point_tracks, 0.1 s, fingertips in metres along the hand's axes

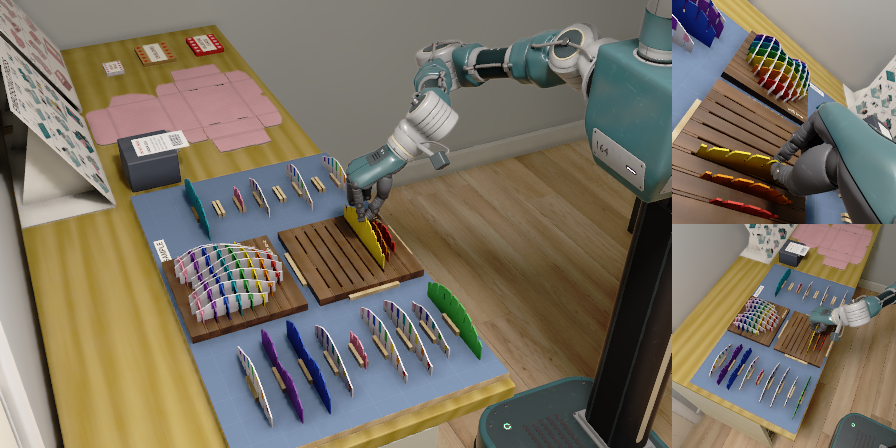R 52 -16 1457, -11 80 59, -96 7 -28, 0, tips 15 39 124, 17 51 125, 6 45 63, -10 42 56, -22 42 51. Camera 947, -1 -81 -59
0: (371.8, 159.5, 1.387)
1: (367.9, 213.9, 1.460)
2: (357.7, 214.6, 1.455)
3 thumb: (0.015, 0.039, 0.124)
4 index: (0.017, 0.051, 0.125)
5 middle: (0.006, 0.045, 0.063)
6 ring: (-0.010, 0.042, 0.056)
7 little: (-0.022, 0.042, 0.051)

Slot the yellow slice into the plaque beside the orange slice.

0: (371.4, 161.7, 1.390)
1: (367.6, 215.9, 1.463)
2: (357.4, 216.6, 1.457)
3 thumb: (0.016, 0.049, 0.121)
4 index: (0.018, 0.043, 0.122)
5 middle: (0.006, 0.045, 0.062)
6 ring: (-0.010, 0.041, 0.057)
